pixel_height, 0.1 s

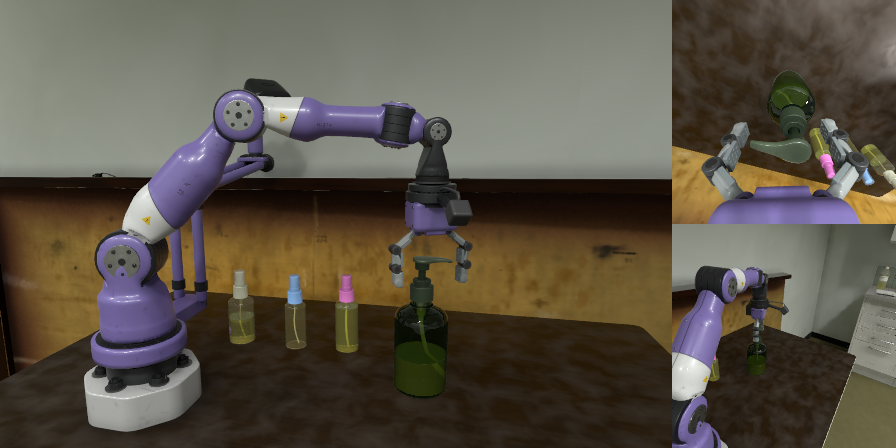R 130 192 613, 0 100 0, -98 0 -20, 82. Camera 347, 0 17 99, 100 1 0

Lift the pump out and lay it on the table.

R429282156497546497499
